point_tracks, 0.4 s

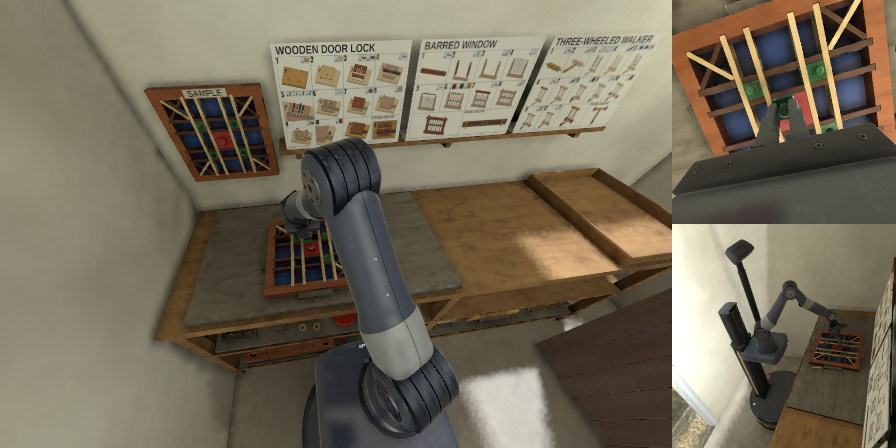R -110 39 844, 3 41 91, 99 -16 4, 14. Base. Head -8 48. Camera 769, 0 -67 -74
0: (300.3, 219.9, 0.735)
1: (301.3, 234.0, 0.844)
2: (310.4, 232.5, 0.845)
base: (0.000, 0.000, 0.000)
head: (-0.148, 0.836)

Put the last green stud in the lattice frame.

0: (286.2, 242.9, 0.692)
1: (292.0, 253.4, 0.803)
2: (297.5, 252.4, 0.803)
